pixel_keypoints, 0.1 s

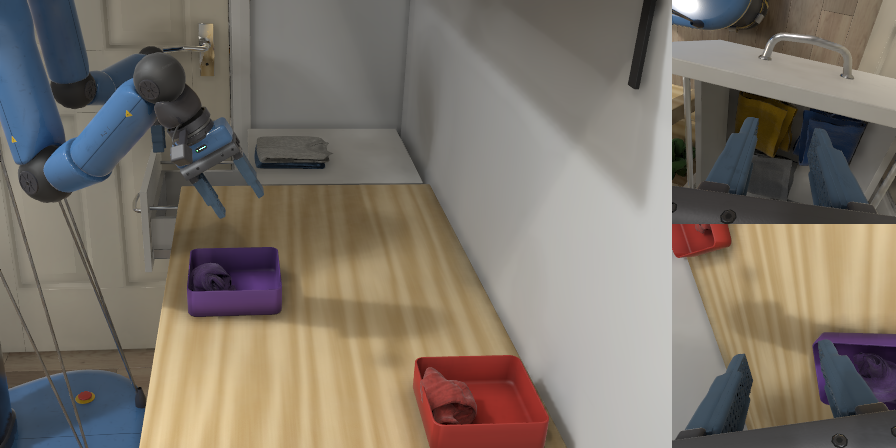R -155 -41 1328, 47 77 42, -88 47 12, 59. L -470 -208 2234, 3 96 28, -11 -28 95, 45. Base. Camera 1590, 3 -90 -43

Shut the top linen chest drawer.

R362368500 L308317496314380498311388499 B500500500
